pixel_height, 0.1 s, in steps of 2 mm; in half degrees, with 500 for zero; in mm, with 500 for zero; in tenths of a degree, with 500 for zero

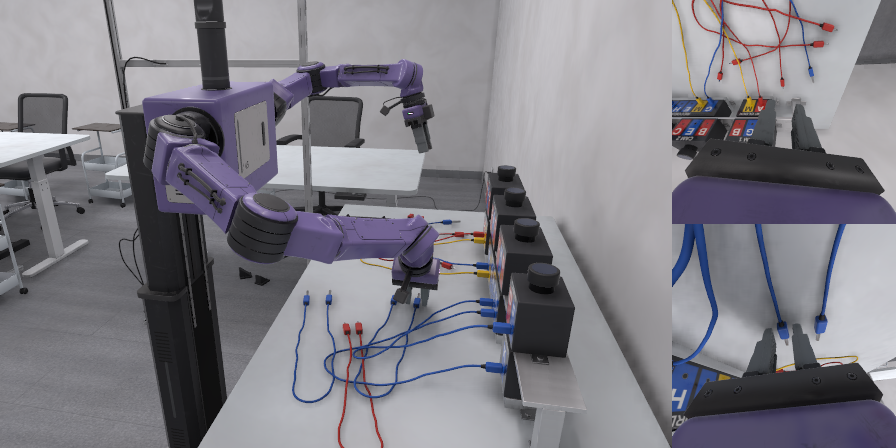R 174 571 991, 12 88 45, -96 0 27, 26. L 254 333 1445, 26 96 -13, 44 0 90, 26. Base. Camera 1446, -1 37 93, 100 1 0

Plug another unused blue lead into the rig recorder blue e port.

R416299434500500500474 L424146556
